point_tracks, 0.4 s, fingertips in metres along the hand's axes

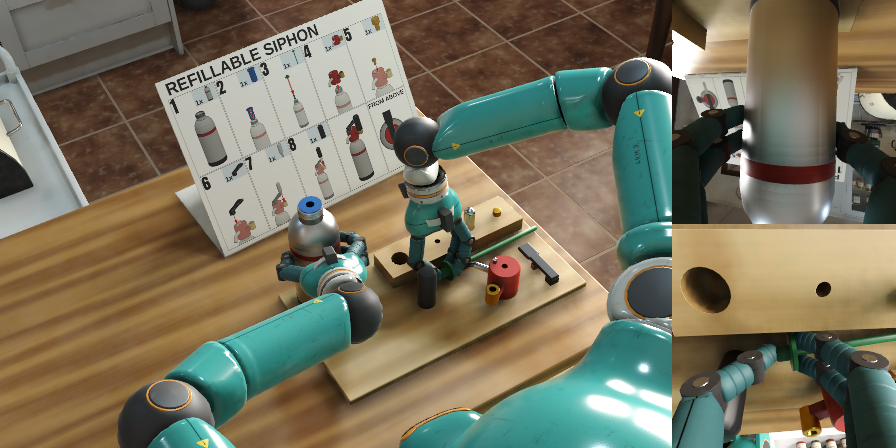R 166 69 1388, 22 78 59, 84 -45 29, 11, tips 0 -13 145, 12 15 146, -12 16 146. L -25 39 1314, -20 -29 94, -96 23 -13, 64, tips 0 45 145, 12 -36 147, -12 -36 146. Base. Camera 1916, -6 -70 -71
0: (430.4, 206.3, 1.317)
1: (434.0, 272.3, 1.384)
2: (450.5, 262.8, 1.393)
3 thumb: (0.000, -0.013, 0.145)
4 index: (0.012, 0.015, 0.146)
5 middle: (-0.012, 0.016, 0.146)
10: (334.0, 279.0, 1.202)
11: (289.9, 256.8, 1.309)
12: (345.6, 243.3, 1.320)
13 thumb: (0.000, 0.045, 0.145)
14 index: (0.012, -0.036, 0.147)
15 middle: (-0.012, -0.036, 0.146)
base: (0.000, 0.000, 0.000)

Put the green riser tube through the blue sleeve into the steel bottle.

0: (429.9, 200.5, 1.309)
1: (436.6, 265.5, 1.377)
2: (447.2, 259.4, 1.383)
3 thumb: (0.000, -0.004, 0.141)
4 index: (0.012, 0.007, 0.143)
5 middle: (-0.012, 0.007, 0.143)
10: (333.8, 279.0, 1.202)
11: (294.6, 255.7, 1.310)
12: (340.7, 244.5, 1.319)
13 thumb: (0.000, 0.007, 0.136)
14 index: (0.012, -0.004, 0.138)
15 middle: (-0.012, -0.004, 0.137)
